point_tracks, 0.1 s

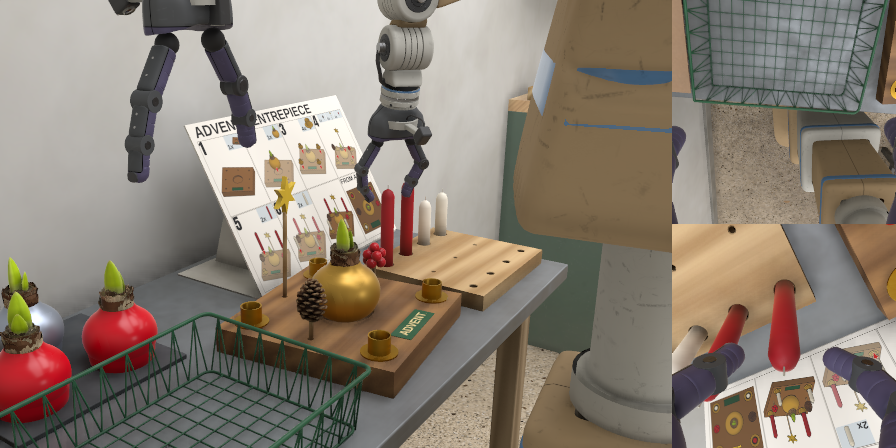R 85 -54 1157, -7 89 46, -91 13 -39, 51, tips 0 -34 146, 0 34 147. L -119 -66 611, 0 95 31, 46 -28 84, 126, tips 0 75 146, 0 -74 147. Base. Camera 464, 0 -95 -31
0: (395.4, 120.3, 1.102)
1: (406.1, 187.7, 1.171)
2: (367.7, 192.5, 1.143)
3: (0.000, -0.034, 0.146)
4: (0.000, 0.034, 0.147)
10: (187.5, 0.6, 0.574)
11: (245.0, 132.0, 0.673)
12: (138.1, 163.4, 0.549)
13: (0.000, 0.075, 0.146)
14: (0.000, -0.074, 0.147)
base: (0.000, 0.000, 0.000)

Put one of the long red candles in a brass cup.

0: (395.7, 124.0, 1.104)
1: (404.5, 191.4, 1.171)
2: (369.9, 195.8, 1.146)
3: (0.000, -0.029, 0.146)
4: (0.000, 0.029, 0.147)
10: (187.3, 0.7, 0.574)
11: (244.8, 131.9, 0.673)
12: (137.9, 163.5, 0.550)
